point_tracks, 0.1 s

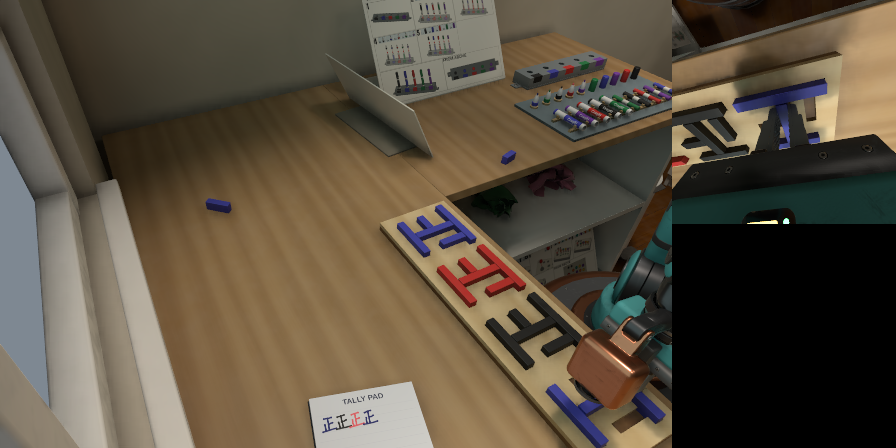R 379 222 666, -18 80 58, 45 59 -67, 13. Base. Camera 644, -1 -75 -66
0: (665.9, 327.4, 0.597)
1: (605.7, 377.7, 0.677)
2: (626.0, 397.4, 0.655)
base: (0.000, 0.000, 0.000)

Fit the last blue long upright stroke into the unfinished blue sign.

0: (664.6, 329.1, 0.598)
1: (608.6, 382.9, 0.674)
2: (621.0, 394.9, 0.661)
